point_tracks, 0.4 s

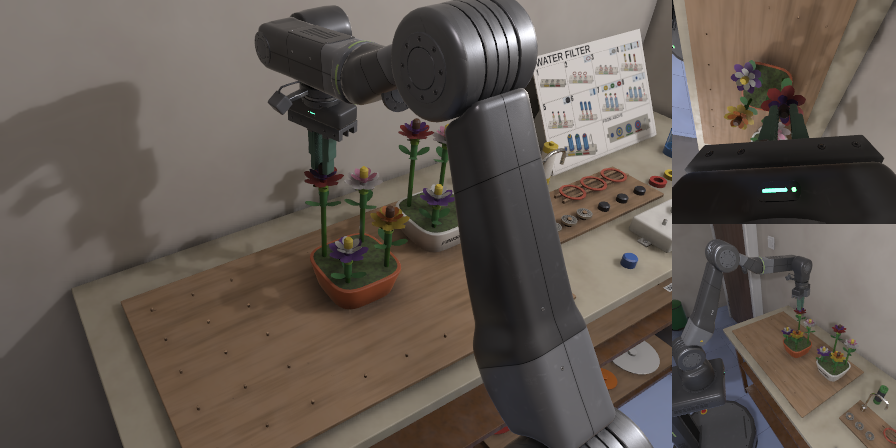R -23 -103 982, -1 79 62, -76 -40 51, 16. Base. Camera 794, 0 -80 -60
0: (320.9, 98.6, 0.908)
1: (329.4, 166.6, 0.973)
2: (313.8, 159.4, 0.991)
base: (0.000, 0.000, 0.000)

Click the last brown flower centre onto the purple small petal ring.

0: (321.0, 104.3, 0.915)
1: (326.5, 170.4, 0.983)
2: (317.7, 166.3, 0.993)
